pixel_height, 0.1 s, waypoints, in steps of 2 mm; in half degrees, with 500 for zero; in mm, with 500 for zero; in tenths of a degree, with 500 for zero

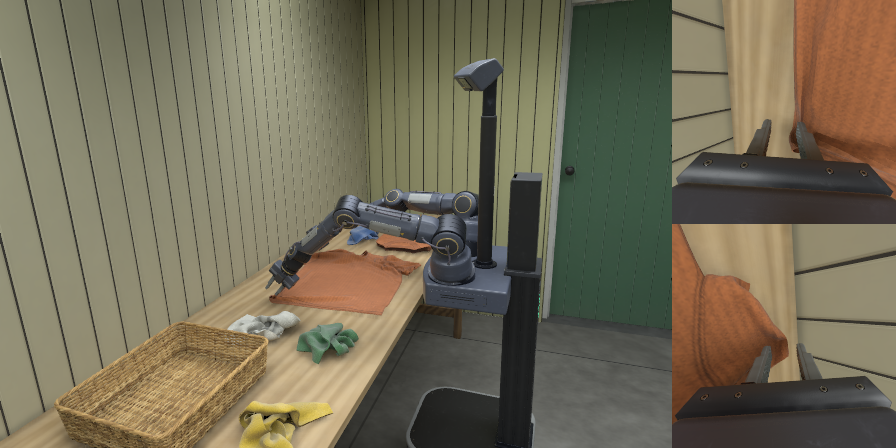R -194 760 2253, -74 59 33, -54 -81 24, 36. L -295 777 1792, -58 77 26, 71 64 -31, 36. Base. Camera 1612, -1 28 96, 100 5 0

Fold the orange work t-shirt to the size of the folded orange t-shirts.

R306243436499500499500 L273285427500500501501 B500500500
